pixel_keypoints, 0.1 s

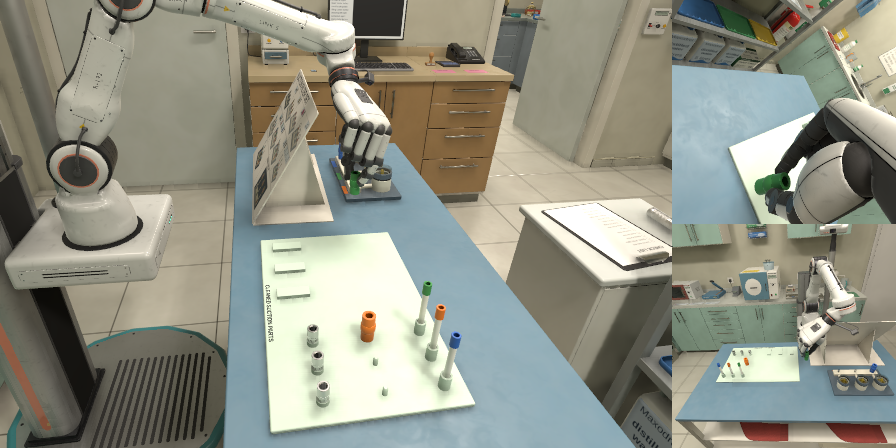R 45 -107 960, -21 93 31, 64 37 -67, 7, tips 21 46 176, 23 83 178, 9 64 89, -14 61 80, -31 59 72. Base. Camera 541, 4 -85 -52

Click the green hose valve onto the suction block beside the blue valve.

R529336551513412547519416553t502512497i502489497m500500500r500500500l501500500 B500500500
